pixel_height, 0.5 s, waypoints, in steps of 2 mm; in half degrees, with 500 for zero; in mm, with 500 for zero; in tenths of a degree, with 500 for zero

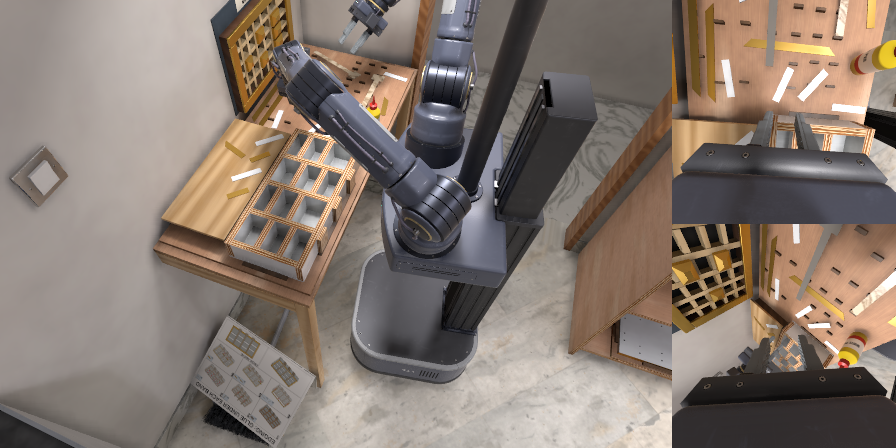R 25 820 1222, -62 68 -39, 73 68 0, 40. L -107 908 1037, 9 97 24, 93 0 -37, 31. Base. Camera 1879, -1 83 56, 100 2 0

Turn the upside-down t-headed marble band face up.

R347044530500500500500 L306107442509500496500 B500500500
